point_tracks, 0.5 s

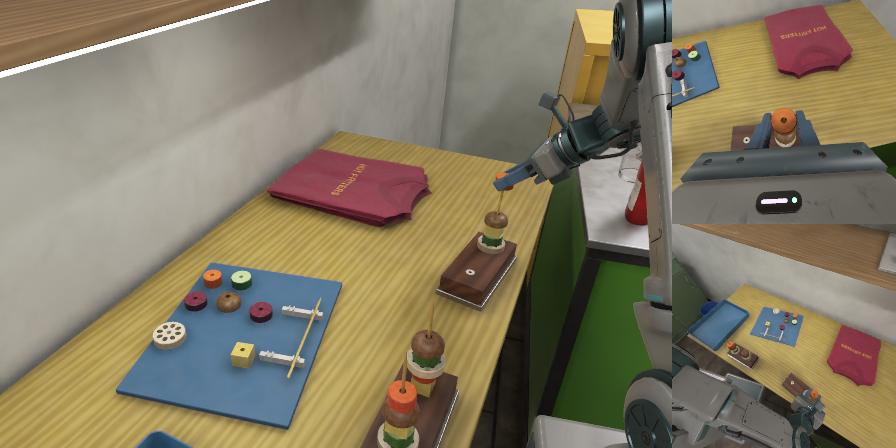R 319 -84 1006, -59 36 72, 58 -43 69, 34. Base. Camera 657, 0 -85 -53
0: (561.8, 149.6, 0.919)
1: (499.3, 184.1, 0.987)
2: (509.5, 173.3, 1.024)
base: (0.000, 0.000, 0.000)

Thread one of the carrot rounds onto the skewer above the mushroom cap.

0: (551.4, 181.0, 0.952)
1: (493.5, 212.9, 1.023)
2: (501.7, 203.9, 1.053)
